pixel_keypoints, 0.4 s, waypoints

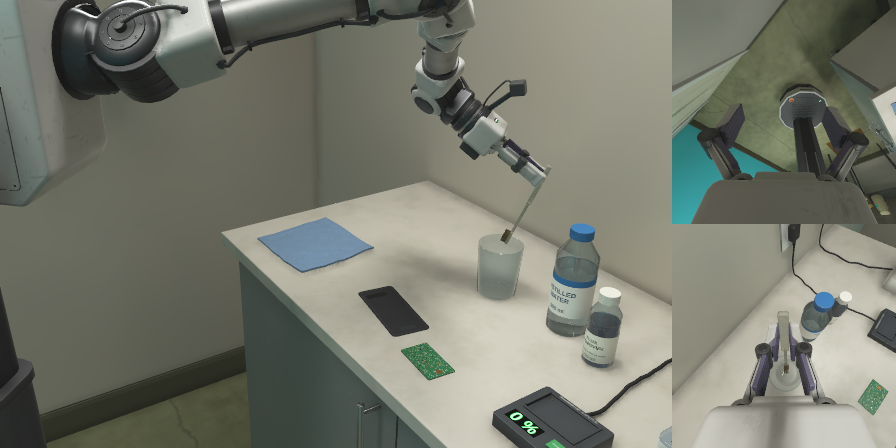R 336 -85 1184, 76 65 1, -33 41 -85, 12. L -592 -364 1599, 0 90 44, 97 10 -20, 96. Camera 679, 0 -90 -43

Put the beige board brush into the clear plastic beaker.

R634415531685478527685485535 L233180501264263501219259501
